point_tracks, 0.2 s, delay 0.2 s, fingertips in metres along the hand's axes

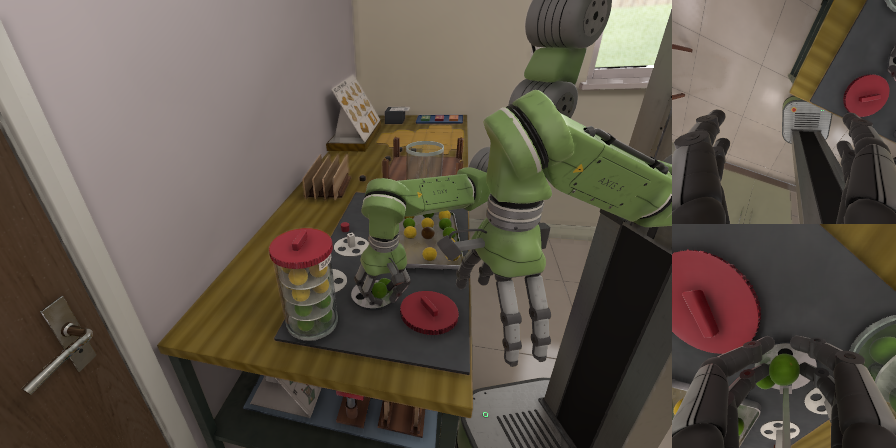R 105 159 854, 5 80 60, -96 21 -20, 17, tips 18 -18 145, 18 15 144, -18 25 147, -18 -25 146. L 225 124 528, 8 86 50, -13 -48 87, 126, tips 18 74 147, 18 -74 147, -18 -74 147, -18 74 147. Base. Camera 632, -8 -86 -50
0: (382.5, 253.4, 0.782)
1: (388.7, 291.0, 0.858)
2: (373.7, 295.0, 0.851)
3 thumb: (0.018, -0.018, 0.145)
4 index: (0.018, 0.015, 0.144)
5 middle: (-0.018, 0.025, 0.147)
6 ring: (-0.018, -0.025, 0.146)
10: (507.5, 238.9, 0.469)
11: (471.9, 279.0, 0.591)
12: (524.3, 351.3, 0.465)
13 thumb: (0.018, 0.074, 0.147)
14 index: (0.018, -0.074, 0.147)
15 middle: (-0.018, -0.074, 0.147)
16 ring: (-0.018, 0.074, 0.147)
base: (0.000, 0.000, 0.000)

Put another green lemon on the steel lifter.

0: (381.2, 261.3, 0.803)
1: (387.1, 297.6, 0.878)
2: (372.6, 301.4, 0.870)
5 middle: (-0.018, 0.014, 0.144)
6 ring: (-0.018, -0.014, 0.144)
10: (507.5, 239.0, 0.469)
11: (471.9, 279.1, 0.591)
12: (524.3, 351.4, 0.465)
